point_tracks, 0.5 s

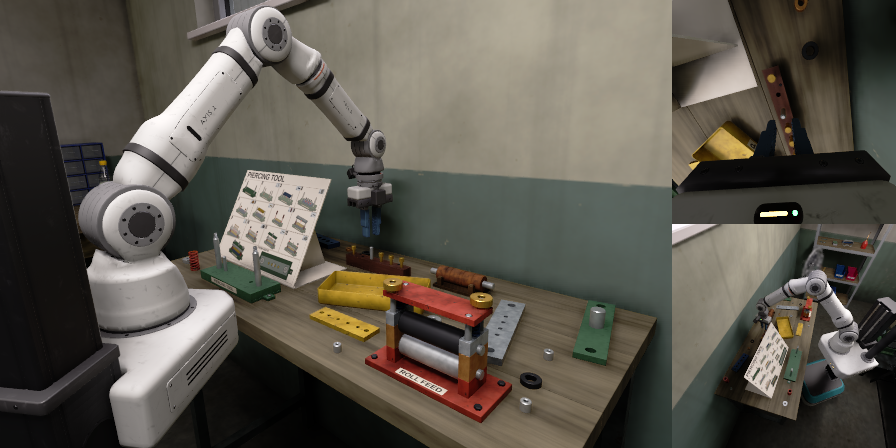R 92 19 1088, 5 97 25, 84 -18 51, 22. Base. Camera 402, -5 -97 -25
0: (368.8, 184.7, 1.058)
1: (363.8, 231.6, 1.077)
2: (376.5, 228.7, 1.098)
base: (0.000, 0.000, 0.000)

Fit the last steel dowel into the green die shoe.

0: (369.1, 205.6, 1.072)
1: (364.1, 251.6, 1.091)
2: (376.6, 248.3, 1.112)
